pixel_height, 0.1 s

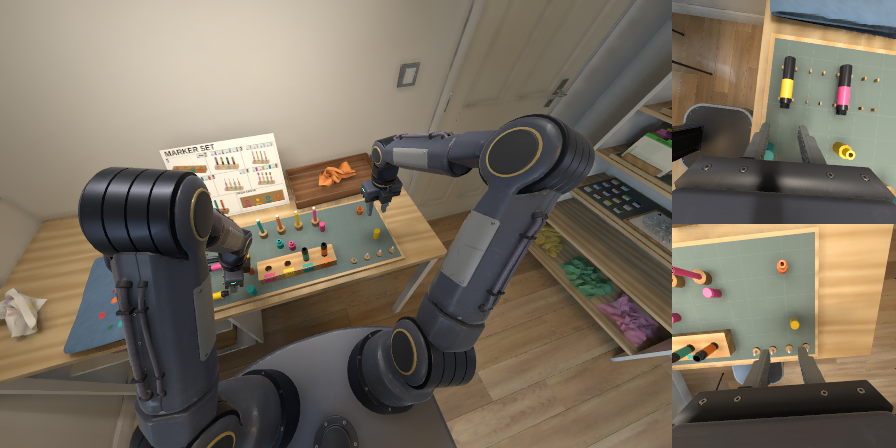R 133 557 487, 0 100 0, 96 0 28, 40. L -322 667 284, -32 94 -9, -32 -2 95, 40. Base. Camera 757, 0 79 61, 100 0 0

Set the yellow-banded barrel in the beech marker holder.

R376209201 L220286083492503517500 B500500500
